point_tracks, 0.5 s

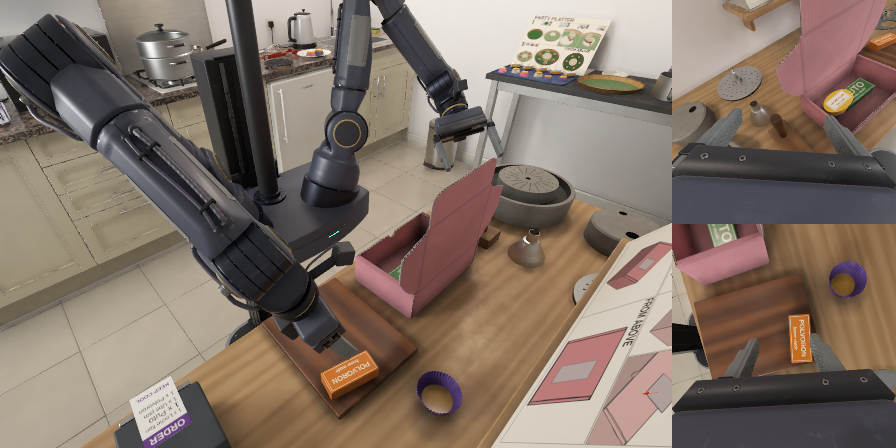R -1 171 565, 41 57 71, 49 52 -70, 68. L 321 -153 839, 20 91 -36, -96 26 13, 110. Base. Camera 586, -3 -80 -60
0: (297.7, 299.0, 0.480)
1: (321.8, 312.0, 0.596)
2: (349.0, 352.6, 0.534)
10: (455.5, 116.3, 0.882)
11: (444.4, 165.3, 0.847)
12: (500.2, 149.6, 0.831)
base: (0.000, 0.000, 0.000)

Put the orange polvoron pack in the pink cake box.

0: (293.5, 326.2, 0.470)
1: (319.8, 333.9, 0.586)
2: (346.8, 378.2, 0.523)
10: (455.5, 116.2, 0.882)
11: (444.3, 165.3, 0.847)
12: (500.1, 149.6, 0.831)
